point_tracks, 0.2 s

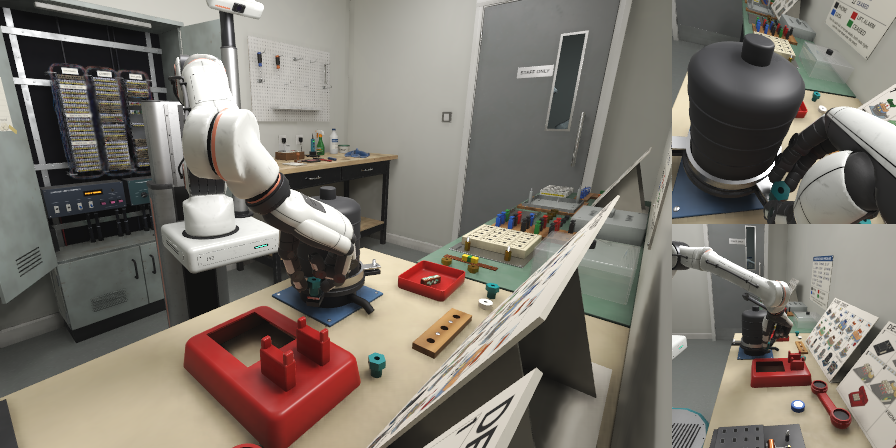R -41 99 618, -9 85 51, 95 -9 31, 20, tips 22 46 177, 34 87 178, 9 88 178, -14 57 94, -30 55 85. Base. Camera 361, 1 -96 -29
0: (316.2, 220.8, 0.557)
1: (301.1, 280.2, 0.612)
2: (322.7, 277.1, 0.624)
3: (0.022, 0.046, 0.177)
4: (0.034, 0.087, 0.178)
5: (0.009, 0.088, 0.178)
6: (-0.014, 0.057, 0.094)
7: (-0.030, 0.055, 0.085)
base: (0.000, 0.000, 0.000)

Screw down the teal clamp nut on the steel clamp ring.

0: (315.4, 221.2, 0.556)
1: (305.5, 279.4, 0.615)
2: (318.2, 277.9, 0.622)
3: (0.022, 0.059, 0.173)
4: (0.033, 0.081, 0.176)
5: (0.009, 0.083, 0.176)
6: (-0.014, 0.057, 0.089)
7: (-0.029, 0.056, 0.081)
